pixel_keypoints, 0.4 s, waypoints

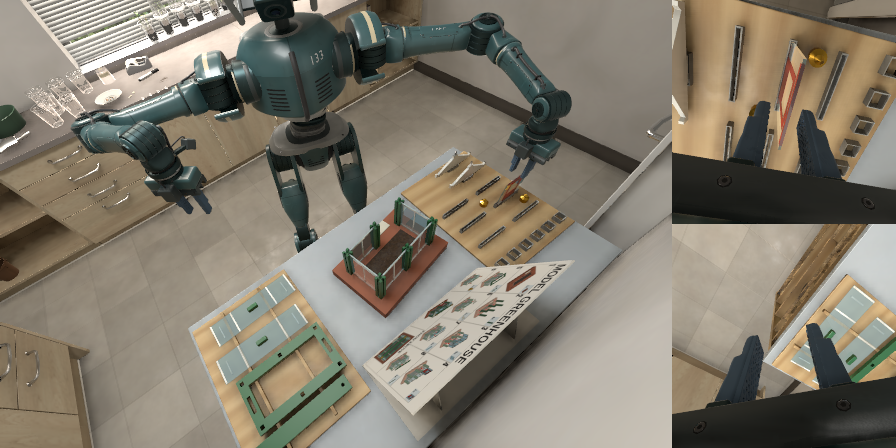R -341 -39 760, 14 58 81, 99 -1 -17, 40. L 529 -155 889, 13 57 81, 57 63 -53, 26. Base. Camera 1641, -13 -57 -81

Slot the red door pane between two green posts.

R334424500 L689393553682444548668431547 B500500500
